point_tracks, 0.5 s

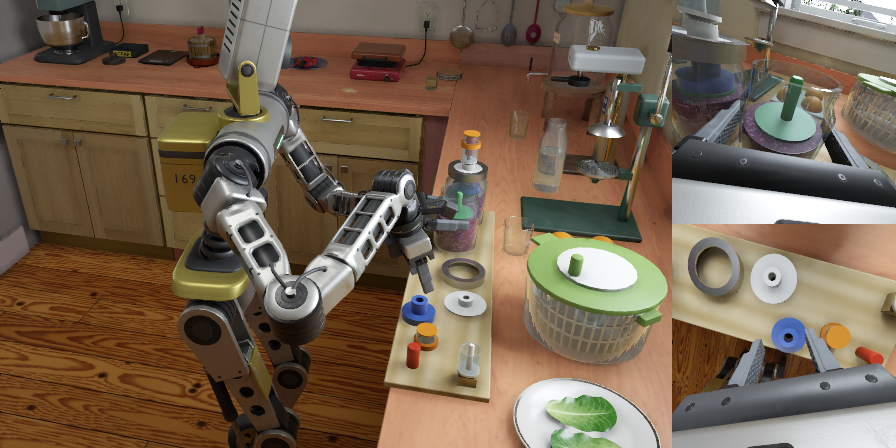R 163 101 1212, 30 78 54, 27 48 -84, 54. L 279 -24 1455, 99 5 9, 6 49 -87, 100. Base. Camera 1703, 0 -87 -49
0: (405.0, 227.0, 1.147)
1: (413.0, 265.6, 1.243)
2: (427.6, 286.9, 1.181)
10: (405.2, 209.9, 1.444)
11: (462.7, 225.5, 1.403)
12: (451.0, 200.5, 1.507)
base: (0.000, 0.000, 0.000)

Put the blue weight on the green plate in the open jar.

0: (404.8, 233.8, 1.152)
1: (412.5, 272.1, 1.248)
2: (427.0, 293.5, 1.185)
10: (405.1, 210.0, 1.444)
11: (462.1, 224.5, 1.408)
12: (451.4, 201.6, 1.503)
